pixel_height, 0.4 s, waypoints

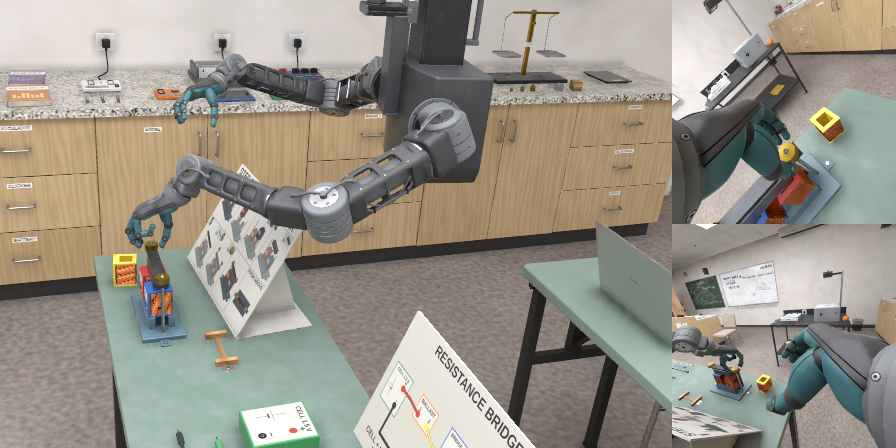R -324 677 2092, 11 69 -71, -89 -25 -38, 69, tips 15 5 124, 21 88 126, 4 89 125, -12 89 122. L -376 864 1705, -3 100 0, 100 3 4, 37, tips 15 -21 124, 24 -73 125, 6 -73 126, -10 -40 66. Base. Camera 1024, 3 42 91, 100 -8 0

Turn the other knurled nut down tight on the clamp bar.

R197118347500500500499t500500500i500500500m500500500 L150241160500500500490t500495500i500505500m500506500r500500499 B500500500
